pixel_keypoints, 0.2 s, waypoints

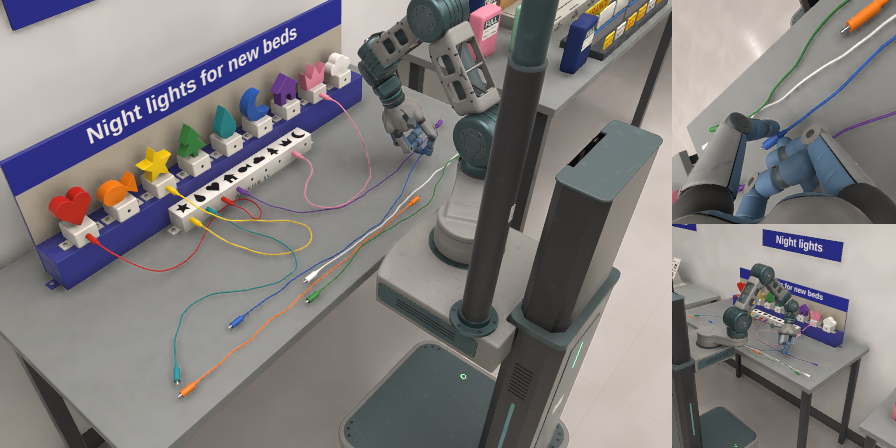R 219 -189 1722, 47 71 53, -77 3 64, 3, tips 0 -21 157, -16 0 128, 0 1 145, 22 0 96. Base. Camera 1056, 0 -74 -67

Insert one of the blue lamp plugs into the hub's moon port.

R554329485574383493570384489t500514494i499500499m500488492r501500502 B500500500
